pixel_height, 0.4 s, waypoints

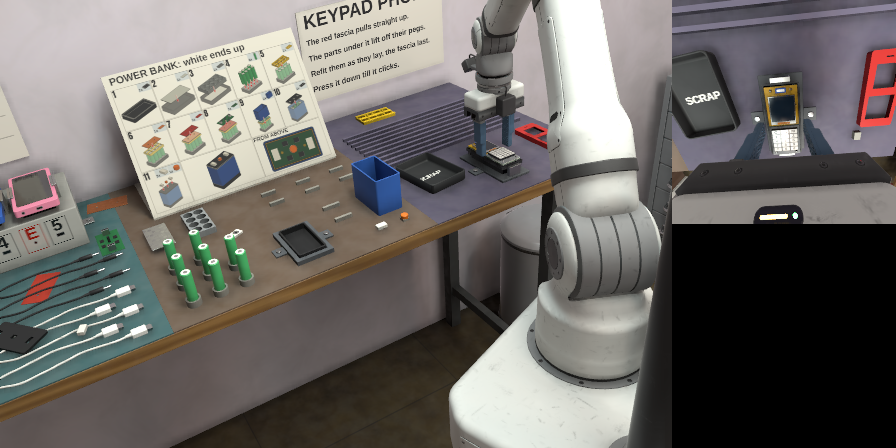R 247 599 1191, 1 100 0, 89 -1 46, 54. Base. Camera 648, -7 53 84, 99 12 0

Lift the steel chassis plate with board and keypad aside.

R493147041500500500500 B500500500
